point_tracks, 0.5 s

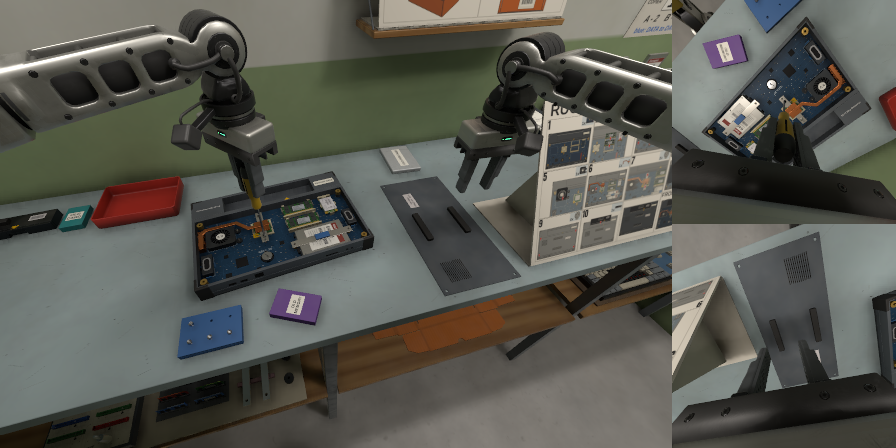R 262 -77 529, 0 69 73, -98 15 -14, 40. L -144 -65 475, 0 70 72, -81 -42 40, 21. Base. Camera 1307, 0 -69 -72
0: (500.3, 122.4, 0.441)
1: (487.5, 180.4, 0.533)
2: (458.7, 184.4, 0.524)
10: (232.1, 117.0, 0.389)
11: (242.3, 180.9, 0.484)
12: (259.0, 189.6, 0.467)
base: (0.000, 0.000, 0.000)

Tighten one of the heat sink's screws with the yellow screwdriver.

0: (500.5, 122.4, 0.441)
1: (487.5, 180.4, 0.532)
2: (458.7, 184.4, 0.524)
10: (229.2, 113.3, 0.386)
11: (243.4, 183.2, 0.471)
12: (255.5, 181.9, 0.473)
